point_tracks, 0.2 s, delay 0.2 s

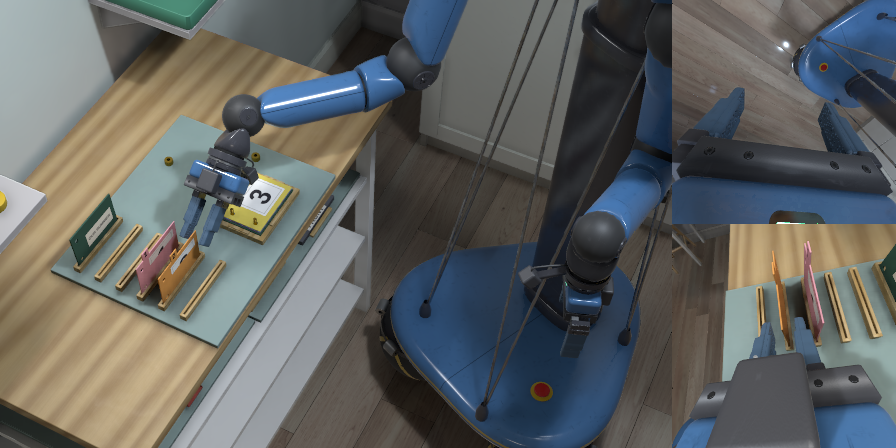R -242 20 1944, -37 93 1, -89 -36 29, 28. L 374 159 1793, -2 63 78, 11 -77 63, 94. Base. Camera 1607, 0 -62 -78
0: (221.0, 170.2, 1.944)
1: (207.2, 239.4, 1.937)
2: (183.8, 229.5, 1.951)
10: (583.5, 278.1, 1.700)
11: (568.2, 293.7, 1.829)
12: (569.5, 352.5, 1.757)
base: (0.000, 0.000, 0.000)

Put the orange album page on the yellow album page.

0: (218.9, 175.5, 1.944)
1: (205.0, 244.7, 1.937)
2: (181.6, 234.7, 1.951)
10: (583.6, 278.1, 1.700)
11: (568.3, 293.7, 1.829)
12: (569.5, 352.5, 1.757)
